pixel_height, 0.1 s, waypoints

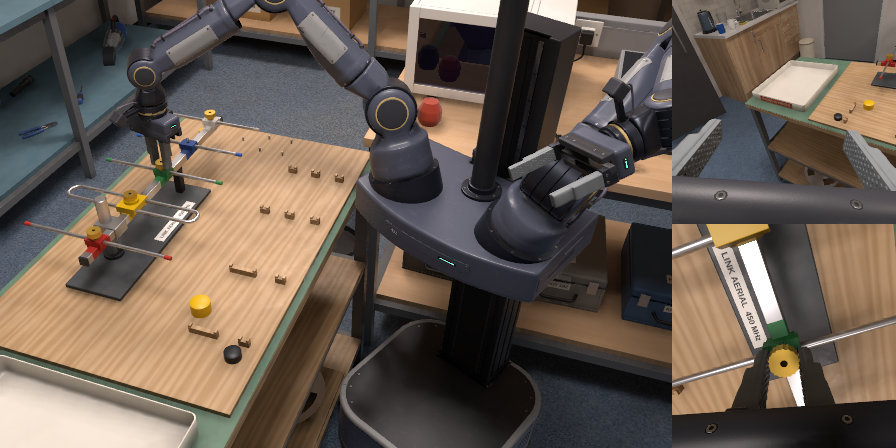R -385 826 1263, 0 100 0, -86 0 52, 25. L 296 551 792, -90 31 -32, -24 27 93, 110. Base. Camera 972, 1 62 78, 100 -1 0

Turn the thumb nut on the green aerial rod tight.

R160160147500502500516 L536182422 B500500500
